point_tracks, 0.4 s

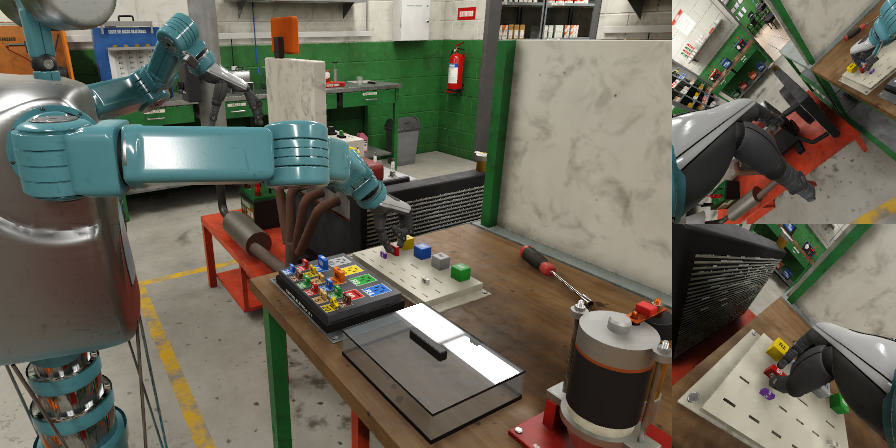R 129 45 1103, 9 92 39, 87 -27 42, 6, tips 15 32 124, 16 62 125, 6 44 74. L -236 -238 1171, 2 93 36, -87 19 -45, 96, tips 15 12 123, 21 -106 124, 4 -106 125. Base. Camera 480, -2 -93 -36
0: (390.8, 192.3, 1.056)
1: (388.5, 244.9, 1.098)
2: (398.2, 241.5, 1.109)
3: (0.015, 0.032, 0.124)
4: (0.016, 0.062, 0.125)
5: (0.006, 0.044, 0.074)
10: (229.9, 68.3, 1.128)
11: (210.3, 124.0, 1.144)
12: (257.8, 119.3, 1.197)
13: (0.015, 0.012, 0.123)
14: (0.021, -0.106, 0.124)
15: (0.004, -0.106, 0.125)
base: (0.000, 0.000, 0.000)

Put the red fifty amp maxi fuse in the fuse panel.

0: (390.5, 192.7, 1.056)
1: (389.5, 244.8, 1.099)
2: (396.8, 242.3, 1.107)
3: (0.015, 0.037, 0.124)
4: (0.016, 0.057, 0.125)
10: (229.9, 68.4, 1.128)
11: (210.3, 124.1, 1.144)
12: (257.7, 119.4, 1.197)
